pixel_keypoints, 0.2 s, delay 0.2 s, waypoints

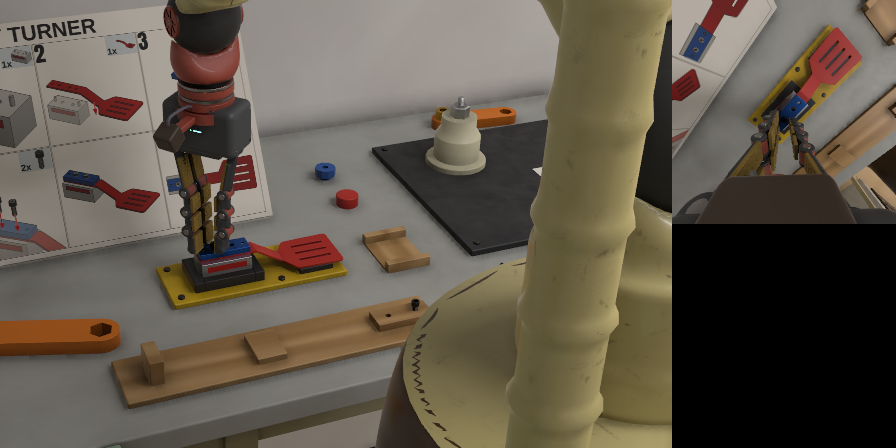R -152 13 1358, -3 86 50, 92 22 -33, 16. Camera 1594, 3 -86 -51

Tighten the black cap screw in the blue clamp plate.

R377381502367518491393508512
